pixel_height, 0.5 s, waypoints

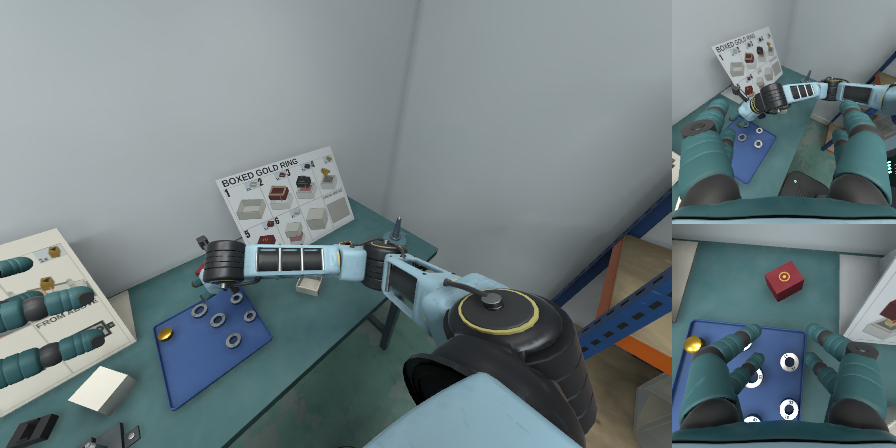R -294 472 360, -46 78 43, 68 -1 73, 46, tips 19 -31 131, 19 31 131, -19 31 131, -19 -31 131. L -254 173 109, 42 40 81, 91 -17 -39, 112, tips 19 66 131, 19 -66 131, -19 -66 131, -19 66 131. Base. Camera 563, 0 63 78, 100 0 0

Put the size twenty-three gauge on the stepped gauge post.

R185293081500490501501t500500500i500500500m500501500r500500500 L039301390500500500500
